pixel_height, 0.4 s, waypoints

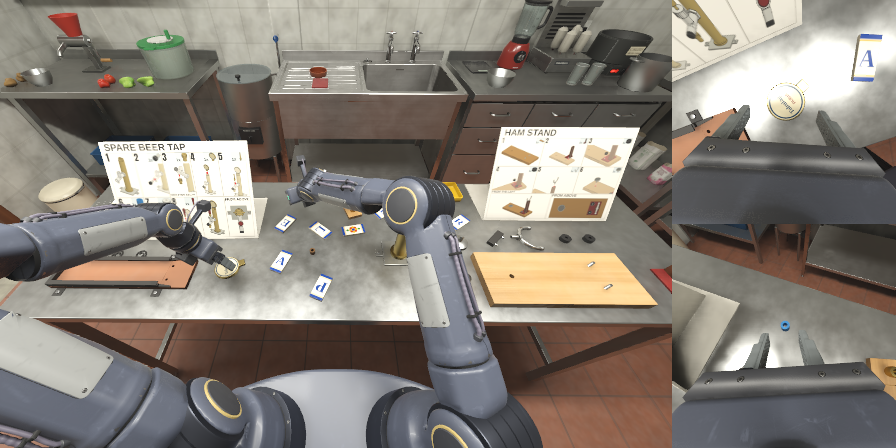R -124 596 648, -31 73 61, 89 0 46, 41. L -329 592 388, 11 97 22, 90 0 -43, 96. Base. Head 0 49. Camera 658, 0 75 66, 100 0 0

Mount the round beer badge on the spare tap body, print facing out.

R296196022 L226264013500498500500 B500500500 E499500
